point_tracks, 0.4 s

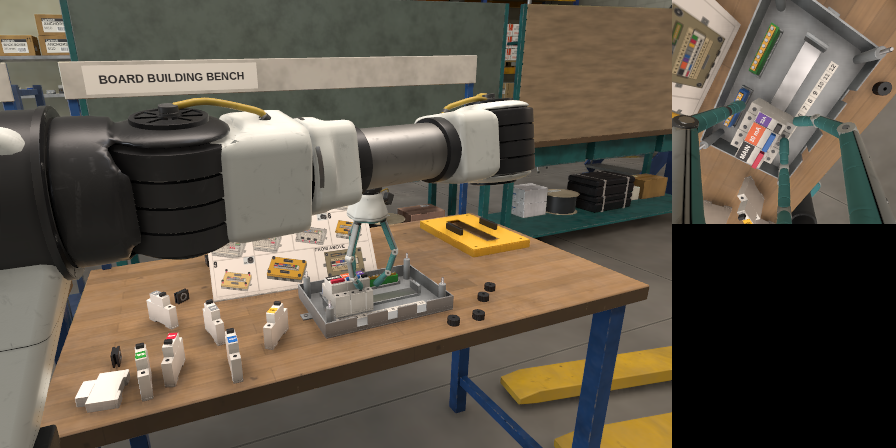R 66 125 994, 1 95 32, 37 30 -88, 65, tips 0 -72 199, 19 11 200, -19 12 199. Base. Camera 497, -3 -95 -30
0: (365.9, 228.2, 0.955)
1: (357.2, 271.9, 1.031)
2: (373.7, 287.7, 0.956)
3: (0.000, -0.072, 0.199)
4: (0.019, 0.011, 0.200)
5: (-0.019, 0.012, 0.199)
base: (0.000, 0.000, 0.000)

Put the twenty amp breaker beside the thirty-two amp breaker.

0: (363.3, 203.1, 0.935)
1: (354.1, 249.8, 1.010)
2: (372.6, 263.6, 0.937)
5: (-0.019, 0.012, 0.200)
